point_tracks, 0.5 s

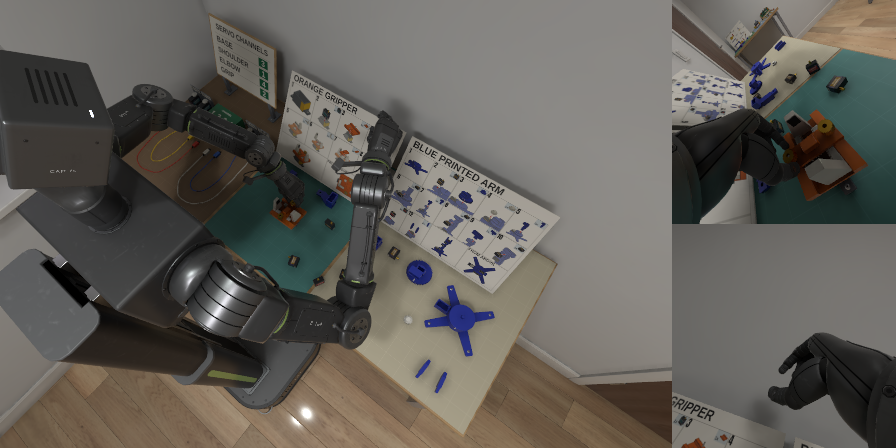R 96 -239 842, -4 -52 85, 45 -77 -45, 11, tips 13 23 104, 13 56 105, 6 36 62, -9 33 56, -18 34 49. L -135 -68 1119, 4 43 90, -81 -51 28, 11, tips 13 -23 104, 13 -56 105, 5 -37 63, -8 -34 56, -18 -33 50. Base. Camera 1049, -4 -43 -90
0: (383.3, 138.3, 0.740)
1: (372.4, 127.9, 0.849)
2: (378.9, 116.2, 0.835)
3: (0.013, 0.023, 0.104)
4: (0.013, 0.056, 0.105)
5: (0.006, 0.036, 0.062)
6: (-0.009, 0.033, 0.056)
7: (-0.018, 0.034, 0.049)
10: (286.0, 181.0, 1.010)
11: (288.3, 199.0, 1.123)
12: (296.0, 203.9, 1.114)
13: (0.013, -0.023, 0.104)
14: (0.013, -0.056, 0.105)
15: (0.005, -0.037, 0.063)
16: (-0.008, -0.034, 0.056)
17: (-0.018, -0.033, 0.050)
base: (0.000, 0.000, 0.000)

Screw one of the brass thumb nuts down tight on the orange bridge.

0: (383.3, 138.3, 0.740)
1: (372.5, 127.8, 0.849)
2: (378.9, 116.2, 0.835)
5: (0.005, 0.036, 0.061)
6: (-0.009, 0.034, 0.055)
10: (286.1, 180.7, 1.011)
11: (289.1, 199.2, 1.122)
12: (295.2, 203.1, 1.116)
13: (0.013, -0.027, 0.104)
14: (0.013, -0.051, 0.105)
16: (-0.008, -0.034, 0.055)
17: (-0.018, -0.033, 0.049)
